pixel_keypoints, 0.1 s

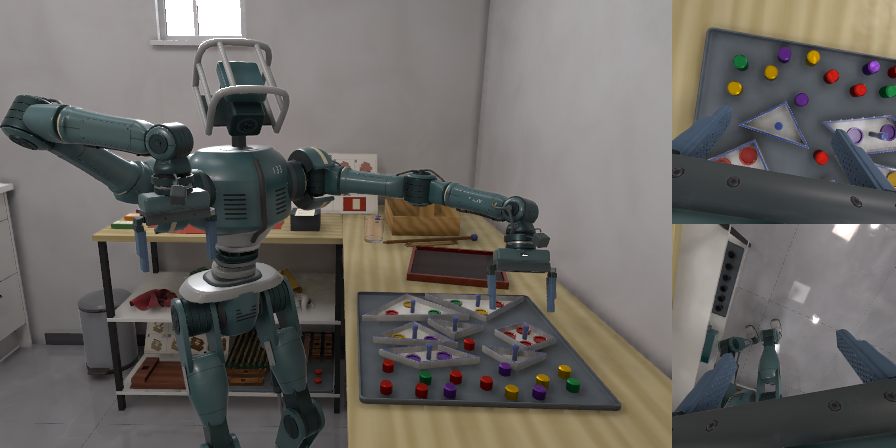R -284 61 873, -1 96 26, -81 15 -57, 110. L 402 176 1045, -5 98 -17, -99 -3 11, 110. Base. Camera 583, 1 -96 -26

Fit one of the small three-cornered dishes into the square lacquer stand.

R338452500 L682539501662619499704622503 B500500500
